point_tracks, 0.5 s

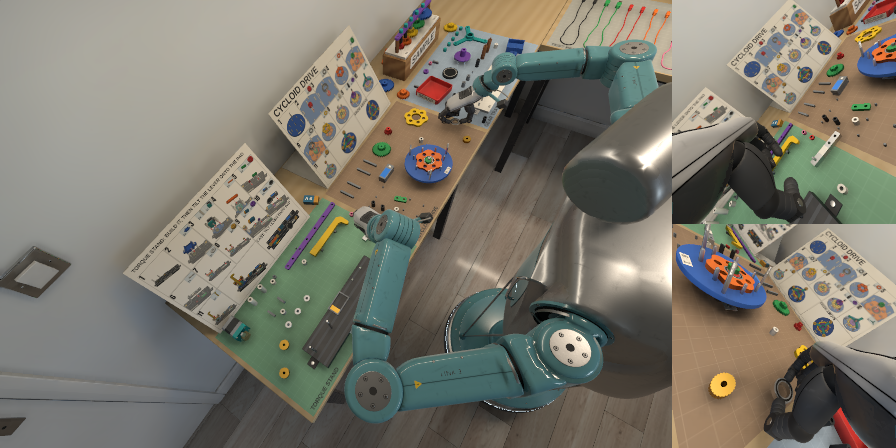R 399 -338 1155, 13 47 87, -99 -4 17, 15, tips 17 25 107, 18 67 108, 6 44 64. L 89 27 879, 13 47 87, 62 65 -44, 22, tips 17 -21 107, 17 -72 108, 6 -43 75. Base. Camera 916, -13 -47 -87
0: (460.1, 94.0, 1.050)
1: (458.8, 122.5, 1.152)
2: (447.9, 122.6, 1.158)
3: (0.017, 0.025, 0.107)
4: (0.018, 0.067, 0.108)
5: (0.006, 0.044, 0.064)
10: (367.6, 210.2, 0.774)
11: (375.2, 239.2, 0.869)
12: (364.4, 228.3, 0.888)
13: (0.017, -0.021, 0.107)
14: (0.017, -0.072, 0.108)
15: (0.006, -0.043, 0.075)
base: (0.000, 0.000, 0.000)

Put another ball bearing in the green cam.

0: (462.3, 76.9, 0.974)
1: (458.4, 109.0, 1.077)
2: (451.5, 109.2, 1.081)
3: (0.017, 0.030, 0.105)
4: (0.018, 0.061, 0.106)
5: (0.006, 0.045, 0.063)
10: (367.5, 210.2, 0.774)
11: (375.2, 239.1, 0.869)
12: (364.3, 228.3, 0.888)
13: (0.016, -0.021, 0.107)
14: (0.016, -0.072, 0.108)
15: (0.006, -0.043, 0.074)
